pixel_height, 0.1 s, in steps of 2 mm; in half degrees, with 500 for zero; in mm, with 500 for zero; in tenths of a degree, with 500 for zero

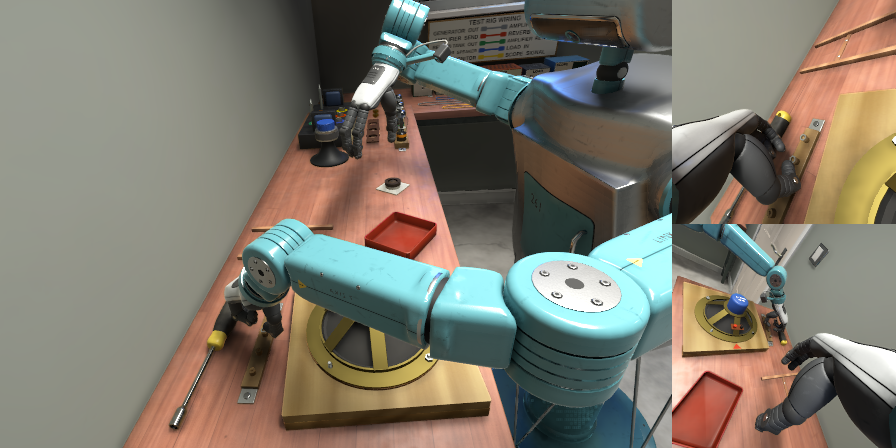R 49 247 673, 0 100 0, -77 0 -64, 81, tips 15 -1 124, 21 94 126, 4 95 126. L -165 443 409, 0 100 0, 83 0 -56, 8, tips 17 -31 107, 18 -63 107, 6 -43 75. Base. Camera 1310, -5 53 85, 100 10 0

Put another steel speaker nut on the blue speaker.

R373142531500500500501t500500500i500500500m500501500 L262332427500500500501t500500500i500500500m500500500
